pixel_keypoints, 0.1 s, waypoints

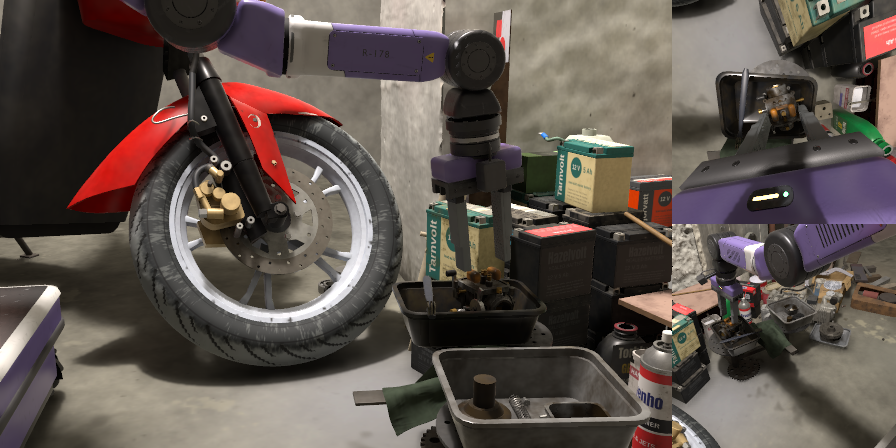R 199 43 937, 13 95 28, 93 -22 29, 50. Camera 543, -1 -97 -23

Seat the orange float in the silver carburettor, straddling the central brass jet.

R640436504624572504668554504
